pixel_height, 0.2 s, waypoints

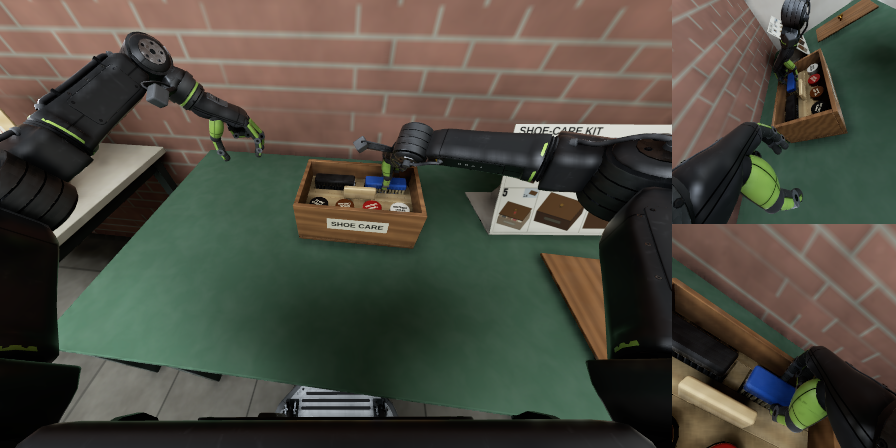R 141 410 528, -4 99 10, 12 -9 99, 21, tips 14 22 124, 15 71 125, 6 45 63, -10 43 56, -22 42 51. L -234 306 500, 0 100 0, -94 0 -33, 60, tips 15 -9 124, 23 -84 125, 7 -84 125, -10 -40 66, -21 -39 60. Base. Head 0 49. Camera 527, 0 75 66, 100 0 0

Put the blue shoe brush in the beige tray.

R383179117500500500485t502512498i502488498m500500500r500500500l501499500 L241152221500500500501t500500500i500500500m500500500r500500500l500500500 B500500500
